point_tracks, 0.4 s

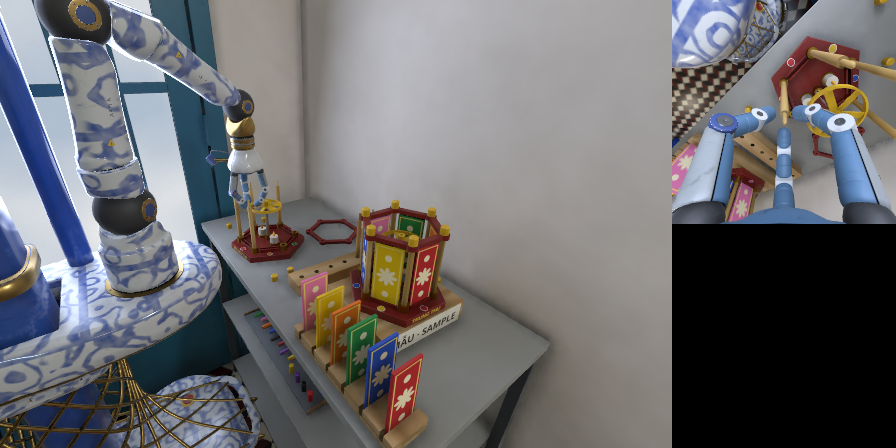R -239 -63 895, -2 89 46, 57 -37 74, 23, tips 0 -19 146, 17 10 146, -17 10 147. Base. Camera 542, 2 -89 -46
0: (243.7, 157.9, 0.840)
1: (242.6, 202.9, 0.879)
2: (254.4, 197.9, 0.911)
3: (0.000, -0.019, 0.146)
4: (0.017, 0.010, 0.146)
5: (-0.017, 0.010, 0.147)
base: (0.000, 0.000, 0.000)

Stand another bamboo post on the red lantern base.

0: (262.3, 140.5, 0.815)
1: (259.9, 187.7, 0.854)
2: (271.8, 183.3, 0.885)
3: (0.000, -0.020, 0.146)
4: (0.016, 0.010, 0.146)
